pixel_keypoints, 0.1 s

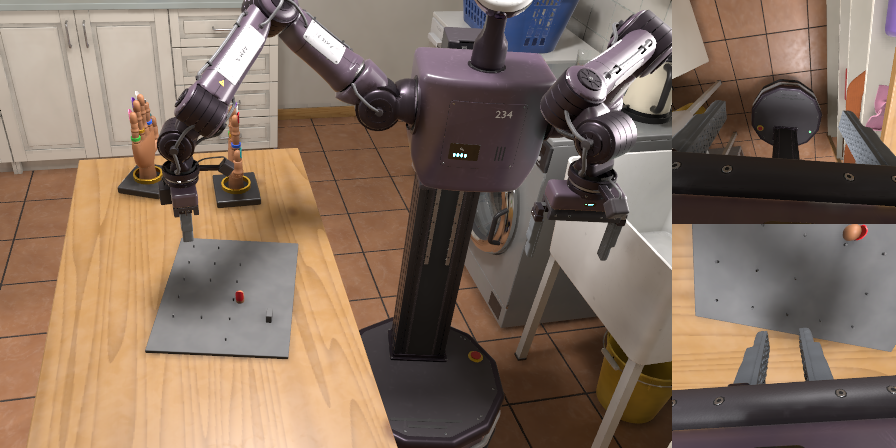R -302 13 1332, -5 81 59, 28 58 -77, 29. L 377 42 1072, -6 80 59, -100 -5 -3, 110. Base. Camera 1829, 6 -81 -59

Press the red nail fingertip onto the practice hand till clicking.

R366459490370523491370544490 L749445500 B500500500
